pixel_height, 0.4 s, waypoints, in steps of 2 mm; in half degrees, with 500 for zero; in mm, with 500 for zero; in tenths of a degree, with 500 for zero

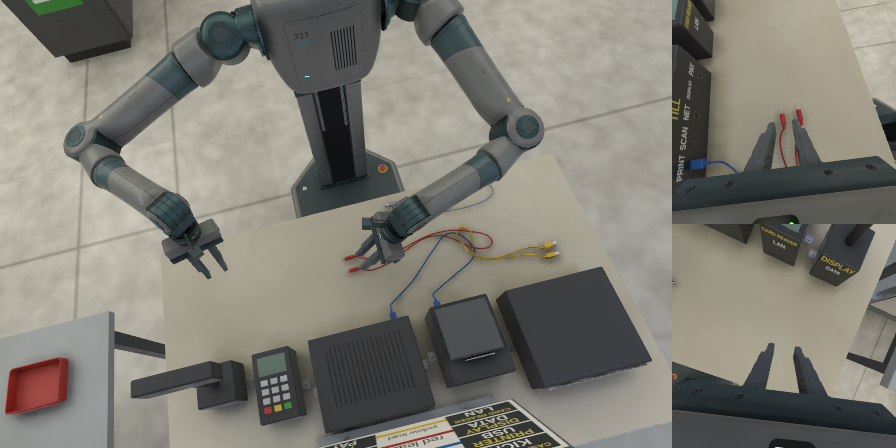R -430 999 328, 4 98 -20, -89 -5 -45, 36. L -39 1092 374, -48 87 -11, -22 0 97, 30. Base. Camera 2010, -10 91 41, 99 10 0

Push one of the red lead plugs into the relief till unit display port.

R215268506 L357266438491500540500 B500500500
